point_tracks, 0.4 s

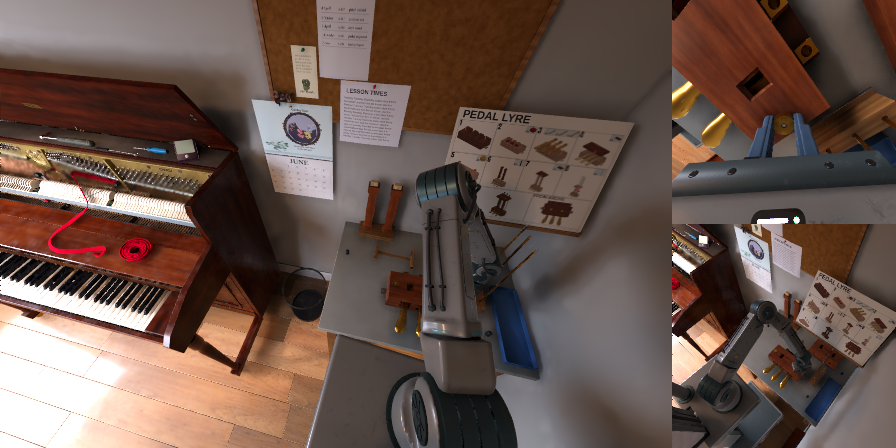R 437 256 870, -1 65 76, 72 -52 45, 23. Base. Camera 920, 0 -65 -76
0: (469.8, 277.8, 0.778)
1: (452.4, 297.5, 0.860)
2: (458.3, 289.6, 0.879)
base: (0.000, 0.000, 0.000)

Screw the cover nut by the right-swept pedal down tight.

0: (469.5, 277.3, 0.780)
1: (450.8, 297.6, 0.859)
2: (459.5, 288.9, 0.881)
